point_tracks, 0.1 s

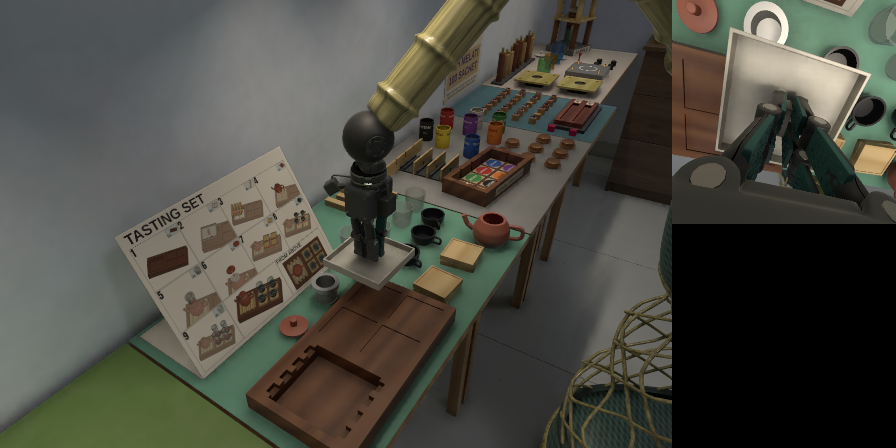R 64 45 956, 4 82 57, 61 -47 64, 8. Camera 1460, -4 -83 -56
0: (367.8, 193.1, 0.888)
1: (364.1, 250.1, 0.947)
2: (372.3, 242.9, 0.965)

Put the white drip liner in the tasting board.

0: (354.4, 213.9, 0.848)
1: (351.4, 272.2, 0.906)
2: (359.4, 264.7, 0.923)
